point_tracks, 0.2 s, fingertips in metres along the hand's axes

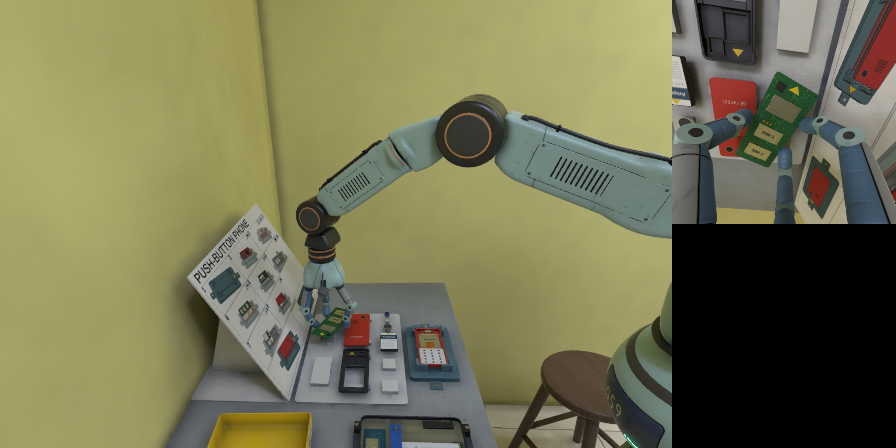R -21 214 948, 6 94 34, -88 -11 47, 53, tips 0 -47 147, 23 15 147, -23 15 147. Base. Camera 573, -6 -94 -34
0: (322.3, 269.3, 0.907)
1: (340.1, 320.2, 0.931)
2: (312.5, 313.2, 0.965)
3 thumb: (0.000, -0.047, 0.147)
4 index: (0.023, 0.015, 0.147)
5 middle: (-0.023, 0.015, 0.147)
base: (0.000, 0.000, 0.000)

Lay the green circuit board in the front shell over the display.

0: (330.5, 267.8, 0.898)
1: (346.3, 320.8, 0.916)
2: (323.0, 310.9, 0.961)
3 thumb: (0.000, -0.045, 0.147)
4 index: (0.024, 0.014, 0.147)
5 middle: (-0.023, 0.014, 0.147)
